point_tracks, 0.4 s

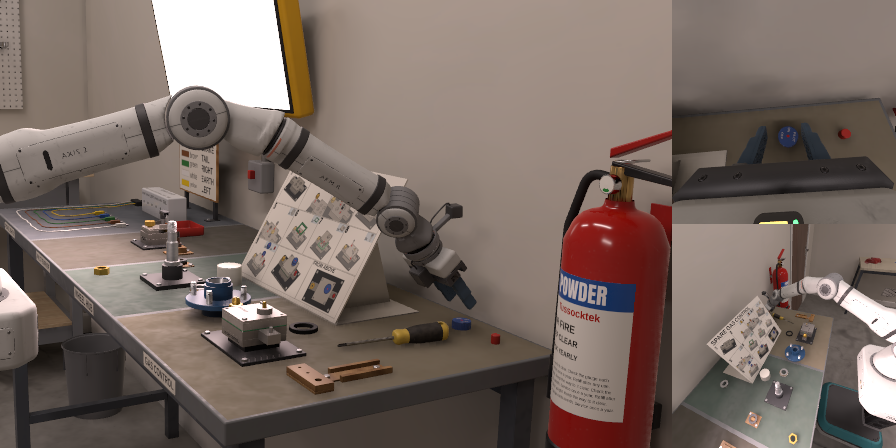R 226 135 1539, 54 70 48, 51 18 -84, 48. Camera 465, 3 -98 -18
0: (426.2, 251.9, 1.482)
1: (446.4, 291.7, 1.568)
2: (470.0, 301.1, 1.510)

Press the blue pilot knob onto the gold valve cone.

0: (426.8, 254.1, 1.482)
1: (447.0, 293.8, 1.568)
2: (470.5, 303.2, 1.511)
